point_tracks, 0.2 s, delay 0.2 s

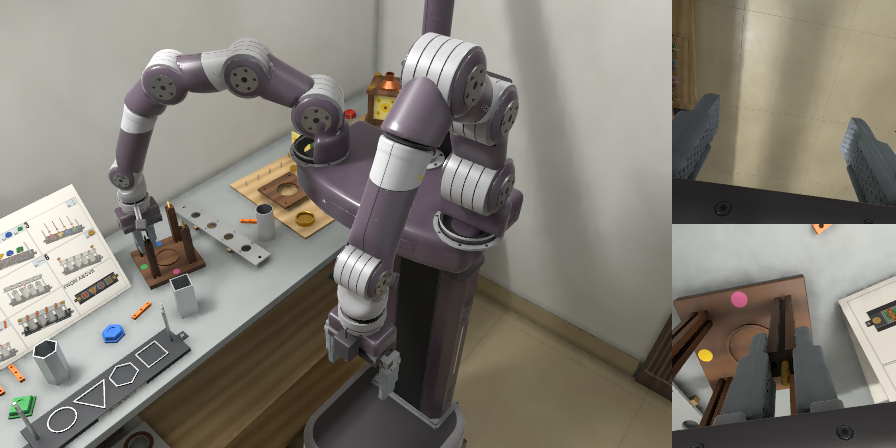R -474 52 1455, 1 76 65, -83 36 -42, 19. L 39 232 922, 1 76 65, 74 43 -52, 94. Base. Camera 1108, -1 -76 -65
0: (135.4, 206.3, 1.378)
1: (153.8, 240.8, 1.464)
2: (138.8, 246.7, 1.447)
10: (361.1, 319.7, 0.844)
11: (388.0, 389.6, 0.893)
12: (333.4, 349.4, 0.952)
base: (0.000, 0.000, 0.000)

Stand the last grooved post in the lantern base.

0: (135.4, 206.3, 1.378)
1: (157.1, 239.5, 1.467)
2: (135.5, 248.0, 1.444)
10: (361.0, 319.7, 0.844)
11: (387.9, 389.6, 0.893)
12: (333.3, 349.4, 0.952)
